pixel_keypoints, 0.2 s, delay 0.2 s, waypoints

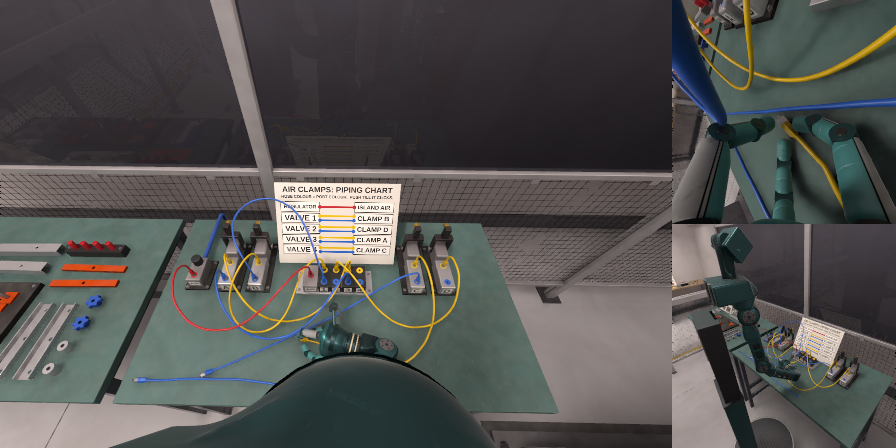R -93 348 810, -76 22 61, 59 62 51, 25, tips 0 -21 152, 18 10 152, -18 10 152. Base. Head 13 51. Camera 868, 0 -63 -78

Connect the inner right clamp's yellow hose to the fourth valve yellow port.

R498673501463664498474675504t500500500i501500500m499500500 E500500
